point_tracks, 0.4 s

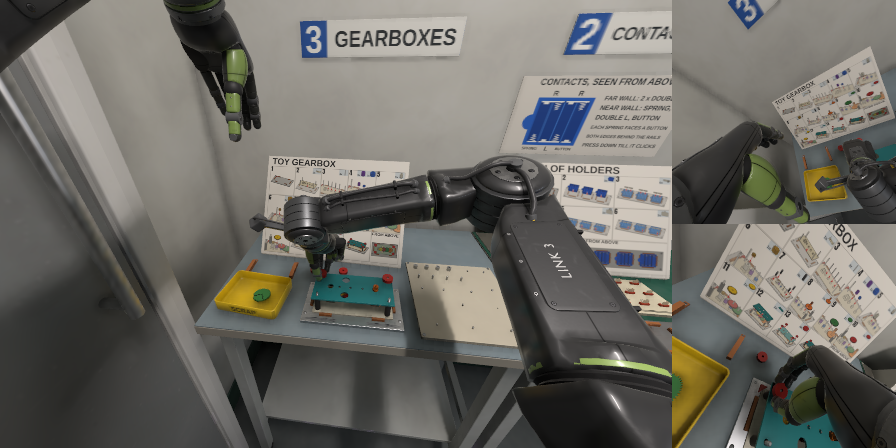R -35 113 579, 2 87 49, 26 -48 84, 17, tips 15 30 124, 24 61 126, 6 63 124, -10 42 56, -22 41 51. L -139 -150 372, 1 87 49, 10 49 -87, 96, tips 15 12 123, 21 -106 124, 4 -106 125, -13 -107 121, -28 -104 102. Base. Camera 444, 0 -87 -50
0: (317.7, 227.0, 0.520)
1: (317.9, 275.4, 0.563)
2: (322.7, 265.5, 0.594)
3: (0.015, 0.030, 0.124)
4: (0.024, 0.061, 0.126)
5: (0.006, 0.063, 0.124)
6: (-0.010, 0.042, 0.056)
7: (-0.022, 0.041, 0.051)
10: (226.7, 26.3, 0.313)
11: (234.2, 131.3, 0.321)
12: (252.0, 121.0, 0.422)
13: (0.015, 0.012, 0.123)
14: (0.021, -0.106, 0.124)
15: (0.004, -0.106, 0.125)
16: (-0.013, -0.107, 0.121)
17: (-0.028, -0.104, 0.102)
base: (0.000, 0.000, 0.000)

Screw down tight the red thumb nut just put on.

0: (317.4, 226.2, 0.520)
1: (316.6, 270.9, 0.575)
2: (324.9, 267.9, 0.584)
3: (0.018, 0.047, 0.119)
4: (0.022, 0.051, 0.122)
5: (0.006, 0.055, 0.121)
6: (-0.011, 0.042, 0.056)
7: (-0.021, 0.041, 0.051)
10: (227.0, 26.3, 0.313)
11: (234.5, 131.3, 0.321)
12: (252.2, 121.0, 0.422)
16: (-0.013, -0.106, 0.121)
17: (-0.028, -0.103, 0.103)
